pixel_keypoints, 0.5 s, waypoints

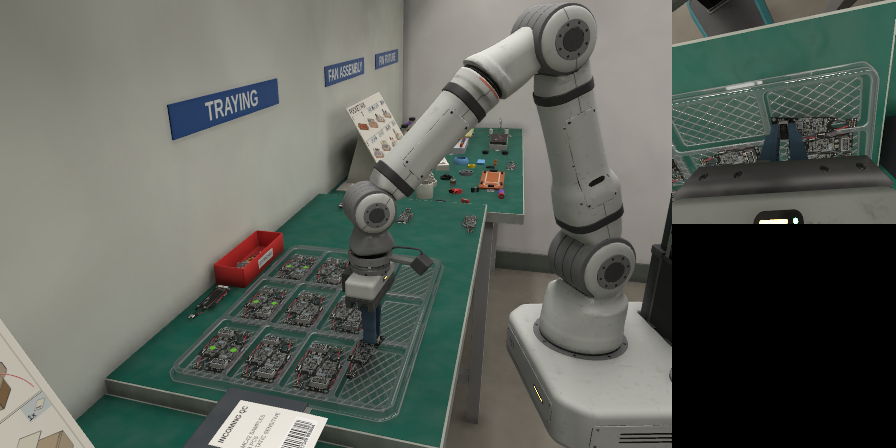R 61 183 881, 4 93 35, -39 34 -86, 12. Base. Camera 1410, -3 -93 -35

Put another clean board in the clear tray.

R530572487534661486530675490 B500500500
